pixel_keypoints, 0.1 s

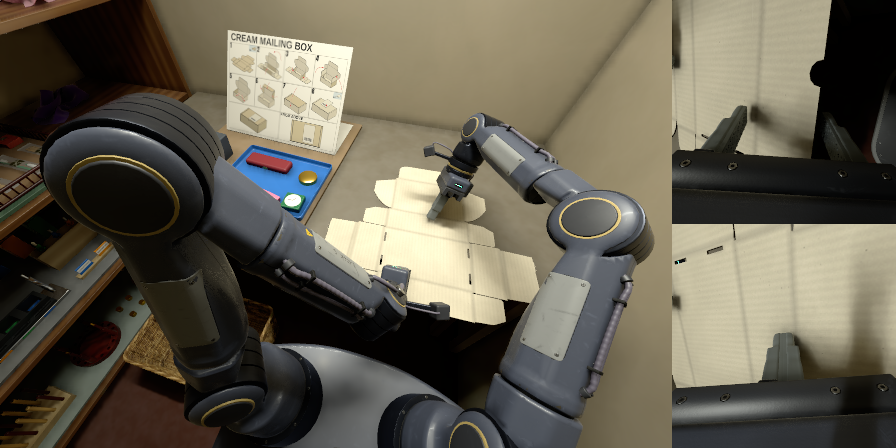R 256 -25 690, -33 81 49, 22 -44 87, 0. L 143 148 579, 39 11 91, -20 98 -4, 78. Base. Head 16 52. Camera 546, 0 -61 -79

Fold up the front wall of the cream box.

R618426505594489505593484505 L553599507559621506567557506 B500500500
